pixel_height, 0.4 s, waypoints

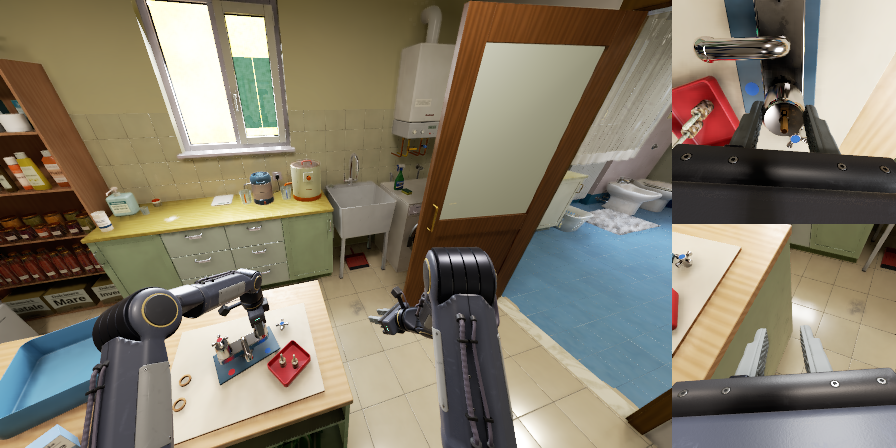R 144 684 524, -51 64 58, 75 0 66, 34. L -274 723 510, 0 100 0, -47 0 88, 43. Base. Camera 823, 0 50 86, 100 0 0

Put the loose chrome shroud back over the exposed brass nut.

R375315140499500499500 L259325101500500500511 B500500500
